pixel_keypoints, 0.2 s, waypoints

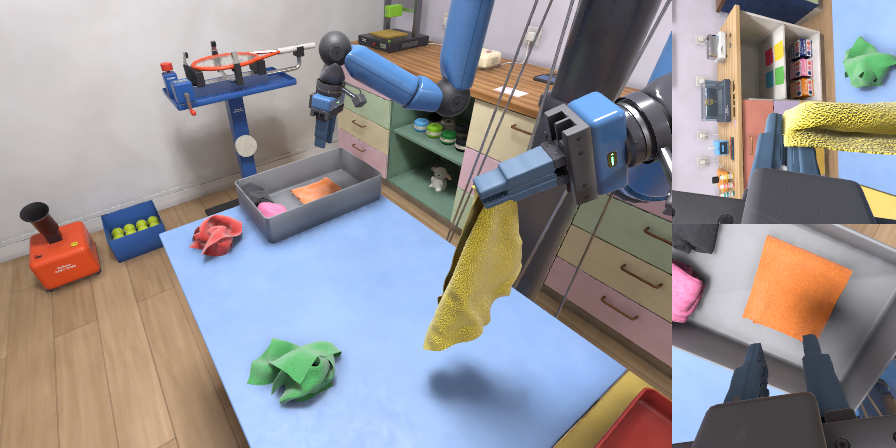R -33 -222 971, -14 80 59, 41 -49 77, 31. L 167 -37 400, -87 38 32, 50 63 59, 5. Base. Camera 607, -3 -79 -62

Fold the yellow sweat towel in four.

R494305474481378477488368479 L765368513648451508644432515 B500500500
